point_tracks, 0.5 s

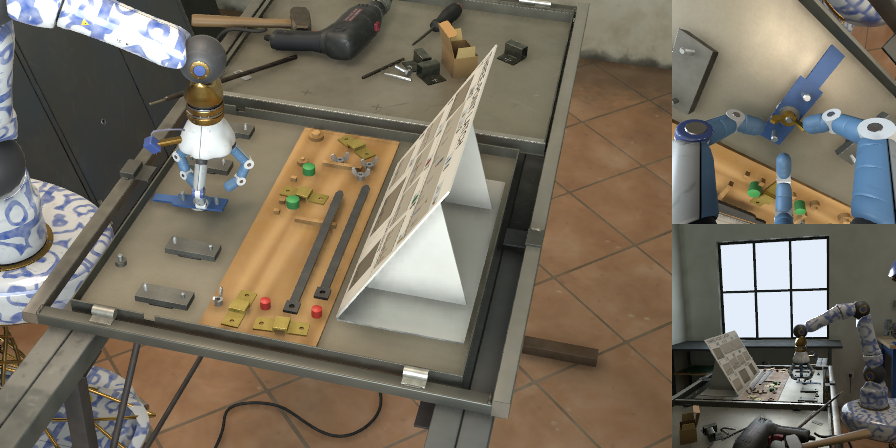R -209 -51 1865, -2 80 60, 16 -59 79, 48, tips 0 -32 132, 29 14 133, -28 16 133. Base. Camera 2024, 1 -80 -61
0: (205.6, 131.1, 1.793)
1: (204.1, 203.9, 1.838)
2: (214.2, 180.7, 1.892)
3: (0.000, -0.032, 0.132)
4: (0.029, 0.014, 0.133)
5: (-0.028, 0.016, 0.133)
base: (0.000, 0.000, 0.000)

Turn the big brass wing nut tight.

0: (182.5, 125.2, 1.804)
1: (181.9, 197.7, 1.850)
2: (192.5, 175.0, 1.903)
3: (0.000, -0.032, 0.133)
4: (0.027, 0.016, 0.132)
5: (-0.027, 0.016, 0.133)
